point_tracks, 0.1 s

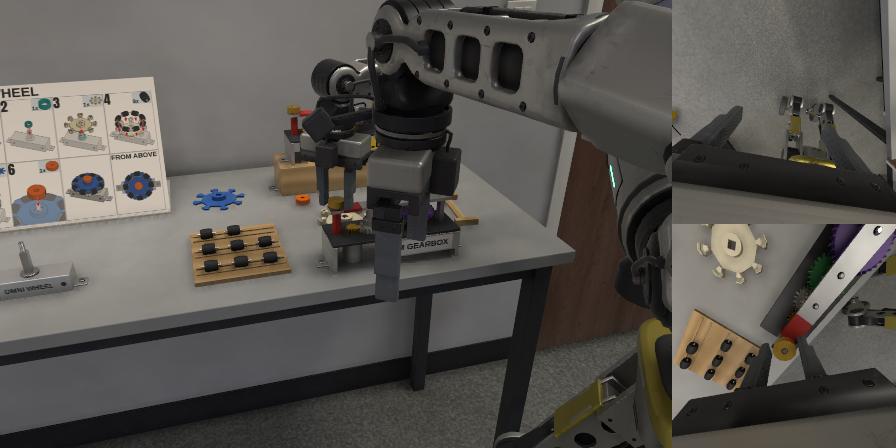R 0 -42 985, 1 89 46, 90 19 -39, 37. L 67 31 558, 0 89 46, 34 -43 83, 110. Base. Camera 542, 0 -89 -46
0: (334.7, 133.4, 0.930)
1: (320.8, 196.2, 0.996)
2: (349.9, 201.9, 0.974)
10: (409.1, 139.3, 0.503)
11: (416.7, 226.0, 0.613)
12: (384.8, 289.2, 0.504)
base: (0.000, 0.000, 0.000)

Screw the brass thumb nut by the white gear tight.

0: (334.7, 133.4, 0.930)
1: (319.0, 199.2, 0.985)
2: (351.3, 198.7, 0.985)
